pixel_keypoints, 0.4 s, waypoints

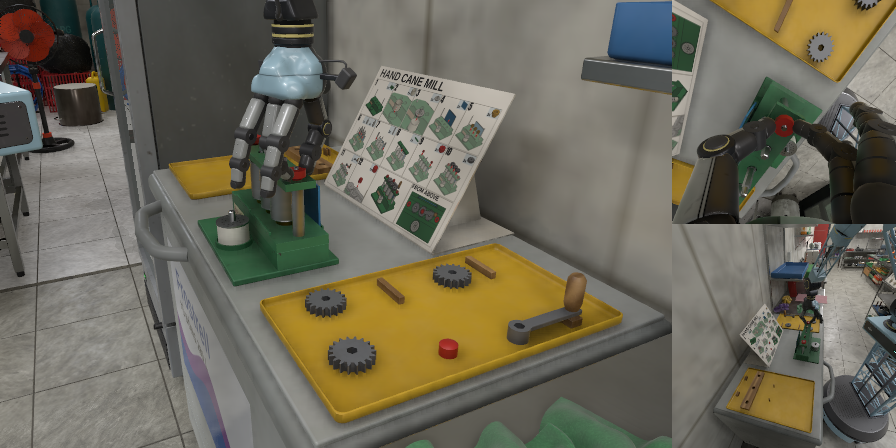R -61 -92 843, 0 92 39, -60 31 -73, 21, tips 0 -23 175, 30 95 177, 0 21 177, -30 94 176. Base. Camera 1286, 0 -92 -39

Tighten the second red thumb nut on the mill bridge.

R458291499468407489452410511t500522491i500500500m500467485r500501500 B500500500
